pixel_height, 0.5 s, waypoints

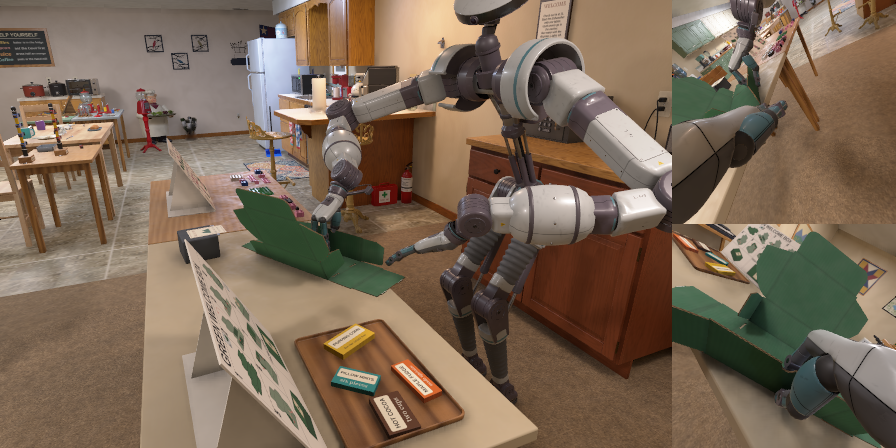R -49 564 1329, -8 99 -11, -64 -14 -75, 0, tips 22 43 152, 34 60 154, 6 61 153. L 255 582 1108, -1 100 0, 77 0 -64, 35, tips 72 -128 92, 38 -177 119, 6 -189 125. Base. Camera 586, -1 35 94, 100 2 0

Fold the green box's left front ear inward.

R323247012501500500500t503527490i495485493m501493497 L415274000500500499501t499500500i499500500m500498499 B500500500
